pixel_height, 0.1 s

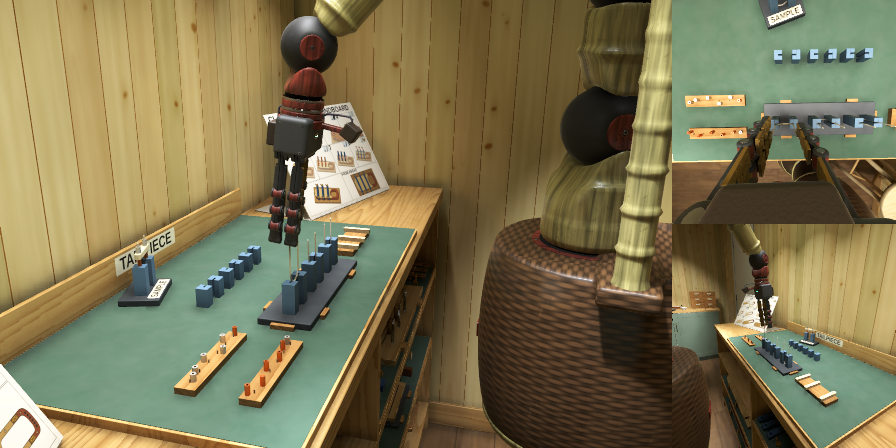R -74 279 902, -13 99 4, 25 0 97, 41. Camera 444, 0 29 96, 100 0 0

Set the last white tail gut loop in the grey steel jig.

R289229160500499500490
